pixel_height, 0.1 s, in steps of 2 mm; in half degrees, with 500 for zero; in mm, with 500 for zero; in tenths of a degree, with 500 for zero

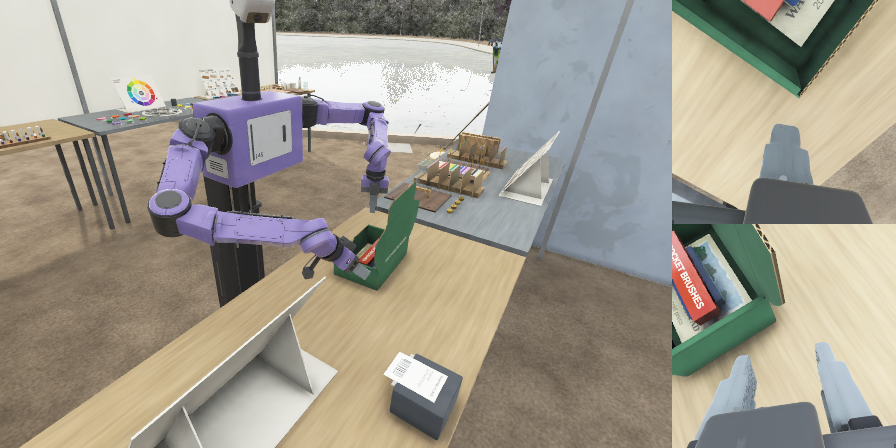R 76 598 831, 56 73 40, 58 0 -81, 50. L 152 603 1217, 0 100 0, -99 0 10, 0. Base. Camera 1514, 1 48 88, 100 -3 0

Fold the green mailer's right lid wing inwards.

R359269458502503498500 L372208456 B500500500
